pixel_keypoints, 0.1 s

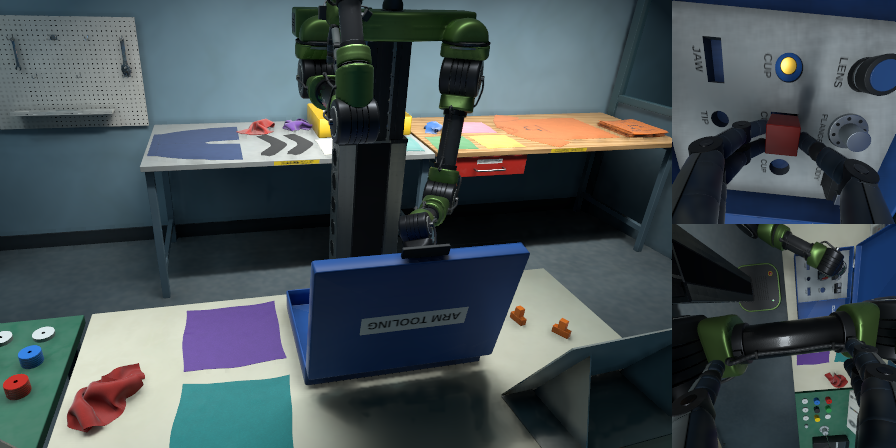R 0 -406 1265, -3 90 44, 21 44 -87, 126, tips 0 -75 146, 12 74 147, -12 74 147. L 208 239 1351, -7 88 46, 22 47 -86, 28, tips 0 21 145, 12 -24 146, -12 -24 146. Base. Camera 864, 3 -90 -44

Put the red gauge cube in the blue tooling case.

R500182500 L582577501578638506574627497t500481493i500518494m500519494 B500500500
